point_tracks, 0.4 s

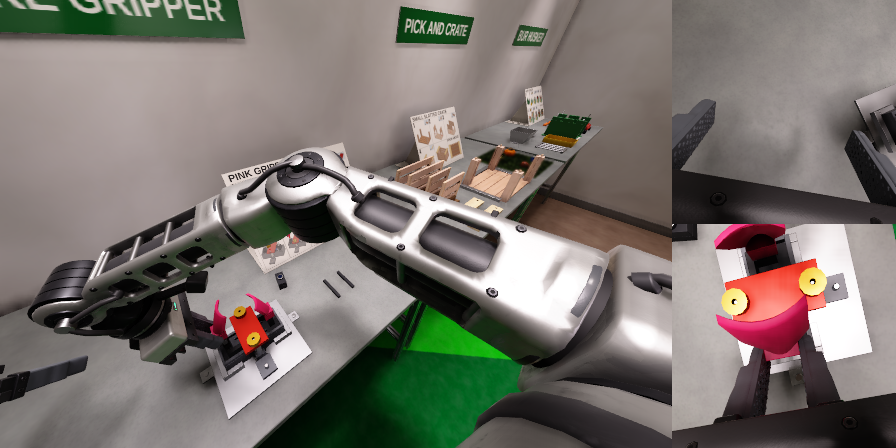R -229 203 413, 30 59 75, 61 48 -63, 25. L -426 202 310, -6 28 96, 100 -6 7, 110. Base. Camera 525, 0 -79 -61
0: (151.3, 314.7, 0.323)
1: (207.8, 323.9, 0.427)
2: (214.2, 343.4, 0.398)
10: (-147.3, 416.9, 0.195)
11: (77.7, 364.5, 0.315)
12: (-25.6, 374.3, 0.305)
base: (0.000, 0.000, 0.000)

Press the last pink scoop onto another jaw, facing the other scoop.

0: (152.1, 316.9, 0.324)
1: (209.6, 330.5, 0.420)
2: (212.6, 339.0, 0.408)
10: (-147.0, 417.0, 0.195)
11: (77.8, 364.6, 0.315)
12: (-25.3, 374.4, 0.305)
